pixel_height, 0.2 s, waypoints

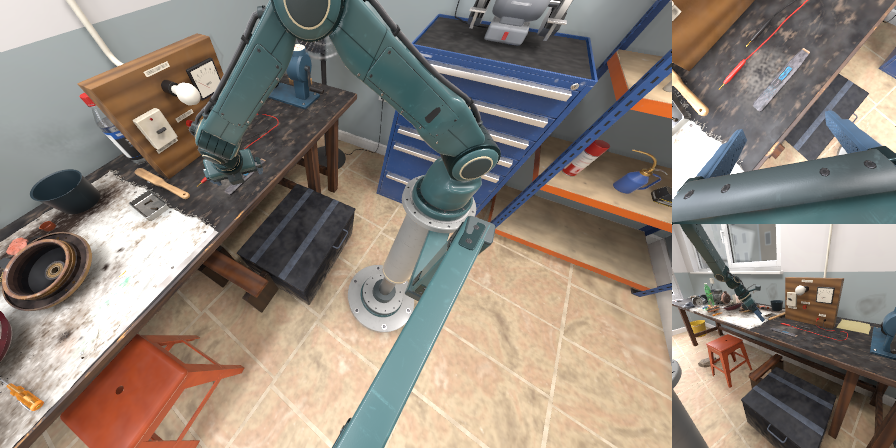R -285 475 480, -22 85 49, 92 1 39, 110. Camera 606, 0 84 55, 100 0 0

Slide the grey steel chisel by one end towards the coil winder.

R236175111499518500500
